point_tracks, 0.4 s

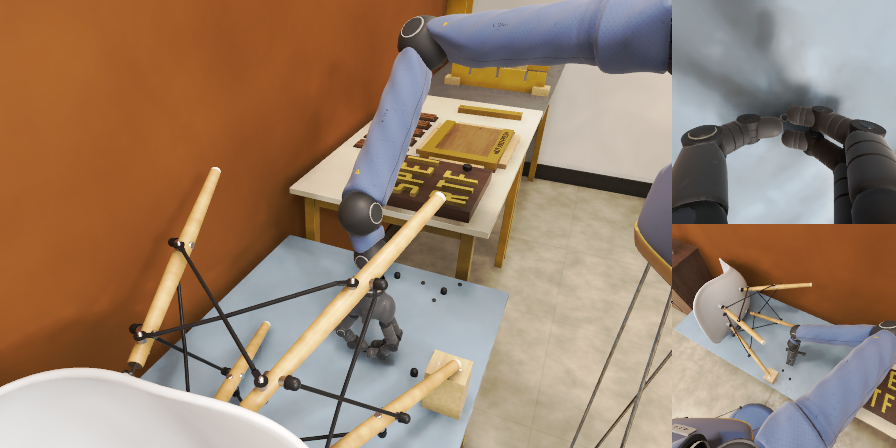R 75 292 1222, 0 86 51, 96 14 -25, 1, tips 0 -13 158, 15 12 161, -15 8 159. Base. Camera 889, 0 -86 -51
0: (369.2, 308.9, 1.161)
1: (363.3, 348.3, 1.225)
2: (372.1, 350.1, 1.220)
3: (0.000, -0.013, 0.158)
4: (0.015, 0.012, 0.161)
5: (-0.015, 0.008, 0.159)
base: (0.000, 0.000, 0.000)

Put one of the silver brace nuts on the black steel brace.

0: (369.3, 303.2, 1.153)
1: (363.5, 343.2, 1.216)
2: (372.0, 344.9, 1.211)
3: (0.000, -0.010, 0.157)
4: (0.015, 0.008, 0.159)
5: (-0.015, 0.008, 0.158)
